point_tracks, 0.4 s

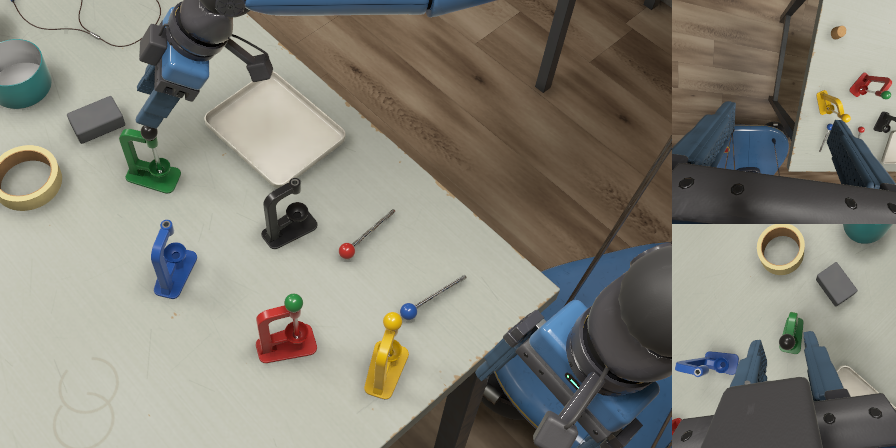R -231 -152 1161, -52 49 70, -8 -85 53, 41. L 173 163 815, -26 50 83, -64 -73 24, 94. Camera 1076, -1 -53 -85
0: (189.2, 40.3, 1.077)
1: (148.9, 119.7, 1.145)
2: (150.0, 81.9, 1.177)
10: (600.6, 357.8, 0.716)
11: (488.6, 359.4, 0.829)
12: (578.5, 461.1, 0.802)

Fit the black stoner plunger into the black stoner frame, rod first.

0: (193.3, 52.8, 1.095)
1: (153.0, 131.9, 1.161)
2: (154.0, 91.1, 1.196)
10: (600.4, 357.7, 0.716)
11: (488.4, 359.3, 0.829)
12: (578.3, 461.0, 0.802)
